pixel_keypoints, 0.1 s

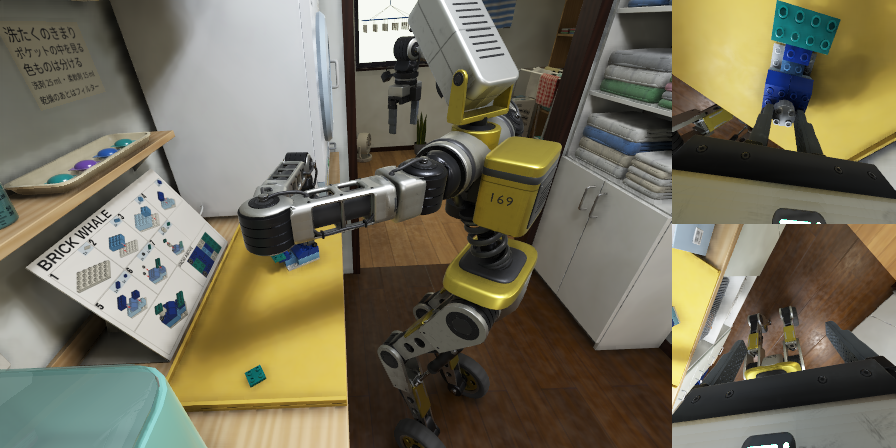R 211 -310 990, 6 84 53, 67 -43 61, 110. L -80 33 879, 6 84 54, -50 -44 75, 30. Base. Camera 571, -6 -84 -53

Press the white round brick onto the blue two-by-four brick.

R568289500 L466460500469514488472520513 B500500500
